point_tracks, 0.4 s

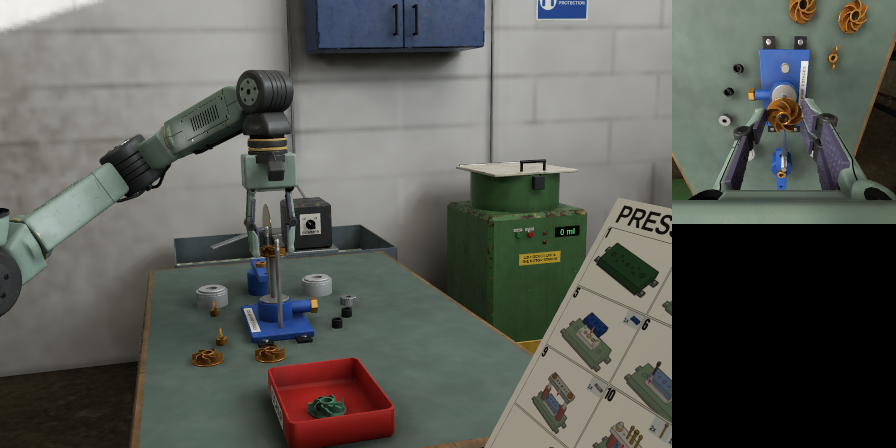R -105 31 1120, 3 98 18, -97 7 -23, 44. Base. Camera 370, -3 -98 -18
0: (267.7, 169.5, 1.099)
1: (290.4, 240.4, 1.128)
2: (251.7, 243.5, 1.113)
base: (0.000, 0.000, 0.000)

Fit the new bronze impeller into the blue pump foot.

0: (267.7, 174.1, 1.100)
1: (287.5, 245.1, 1.128)
2: (254.5, 247.7, 1.115)
